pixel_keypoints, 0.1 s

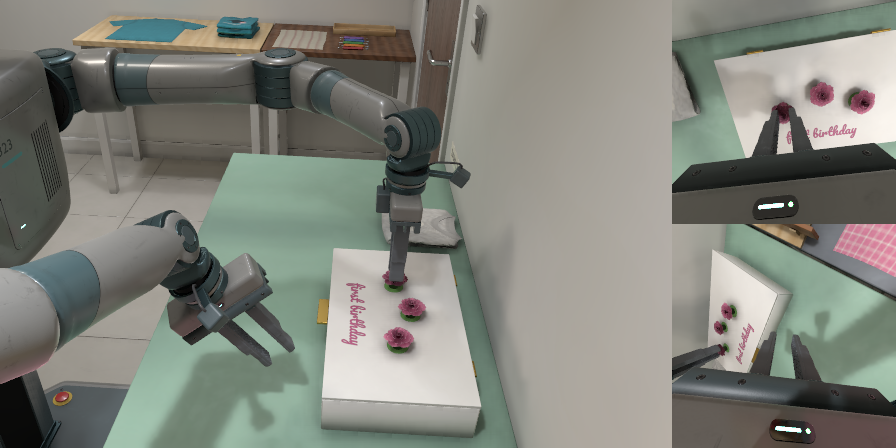R -89 182 849, 45 60 66, -84 54 7, 29. L 106 79 1023, -3 84 54, -4 54 -84, 19. Base. Camera 723, 4 -84 -54

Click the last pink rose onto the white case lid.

R392622500 L565479501559574503558557499 B500500500
